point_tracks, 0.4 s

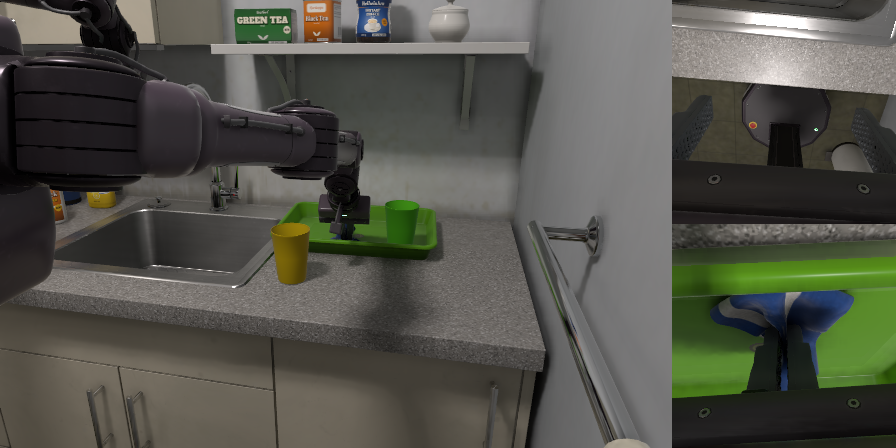R 25 24 1179, 6 59 81, -99 -4 10, 5. L -385 -120 912, 0 94 33, 97 8 -22, 110. Camera 441, 0 -94 -33
0: (343.2, 201.5, 1.082)
1: (350.8, 233.5, 1.178)
2: (340.4, 233.1, 1.180)
10: (114.2, 88.9, 0.873)
11: (155.9, 158.6, 0.898)
12: (93.0, 155.3, 0.927)

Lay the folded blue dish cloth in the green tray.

0: (342.9, 203.1, 1.085)
1: (349.6, 234.9, 1.180)
2: (341.2, 234.5, 1.182)
10: (114.1, 89.0, 0.873)
11: (155.9, 158.6, 0.898)
12: (93.0, 155.4, 0.927)
